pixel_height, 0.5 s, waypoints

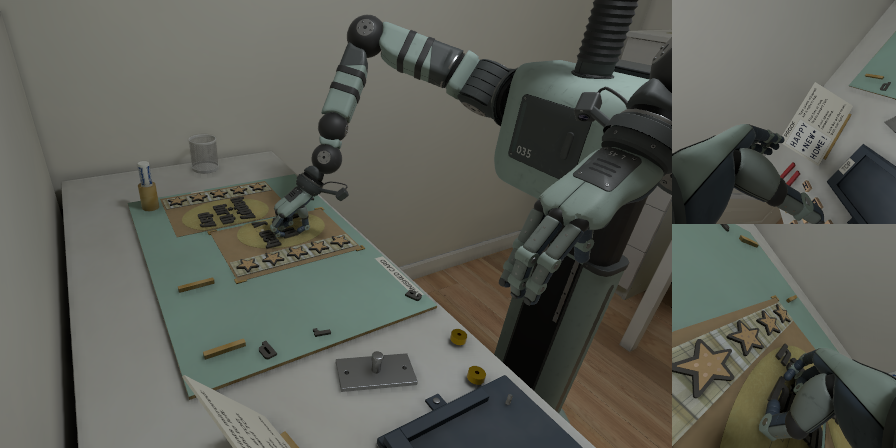R -81 569 911, 0 100 0, -88 0 -48, 19, tips 14 17 91, 14 60 92, 6 37 53, -9 36 46. L 211 237 344, 0 100 0, 87 0 49, 81, tips 13 10 103, 18 -89 104, 3 -89 105, -11 -90 102. Base. Camera 584, 2 50 86, 100 -5 0

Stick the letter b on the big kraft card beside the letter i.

R290234015500500500508t499495500i499506500m500500502r500499502 L548265347 B500500500
